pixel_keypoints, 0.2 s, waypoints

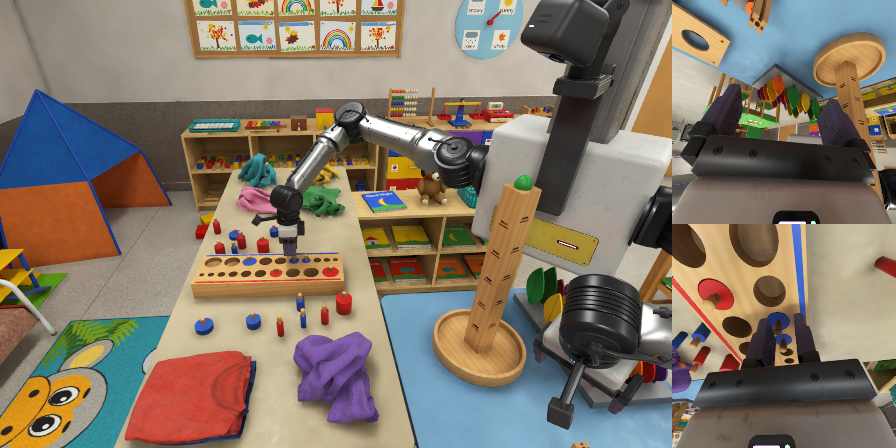R -144 78 1156, 0 86 51, -4 -51 86, 26. L 361 221 542, 32 66 68, -60 -42 69, 94. Base. Camera 754, 0 -86 -51

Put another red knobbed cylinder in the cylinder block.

R443476519 L753666500 B500500500
